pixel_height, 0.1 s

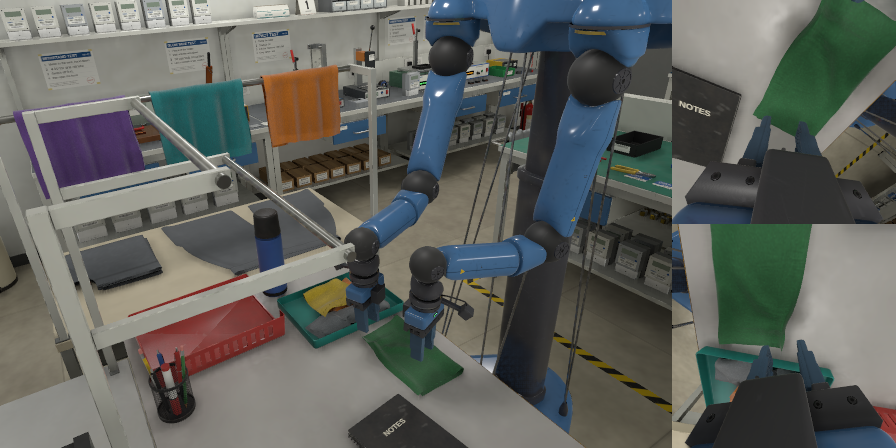R 41 750 962, 5 100 5, -60 7 -79, 37. L 156 748 854, -2 100 2, 61 -1 79, 37. Base. Camera 834, -2 45 89, 100 5 0

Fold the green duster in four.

R369319092498485500502 L424342094497484503500 B500500500
